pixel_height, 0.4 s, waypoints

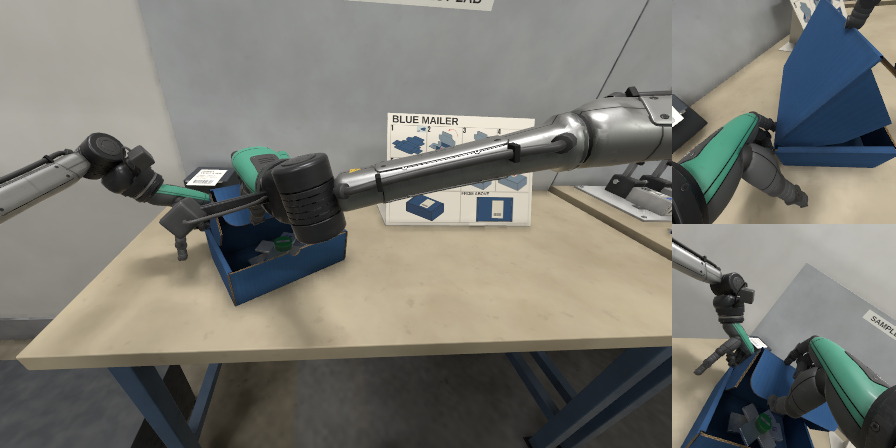R -130 196 375, -30 79 53, -41 -61 68, 34, tips 15 14 125, 13 83 125, 7 43 71, -10 41 63, -21 39 57. L -240 325 433, 31 91 -27, -54 -7 -84, 72, tips 15 12 123, 15 -105 124, 7 -43 74, -10 -40 66, -22 -39 60. Base. Camera 379, 3 53 85, 100 -5 0

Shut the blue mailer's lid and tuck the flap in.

R247178223491498494519t500487500i502511501m500500503r500500501l500500502 L211241052500501500501t500500500i501499500m500500501r500500500l500500500 B500500500
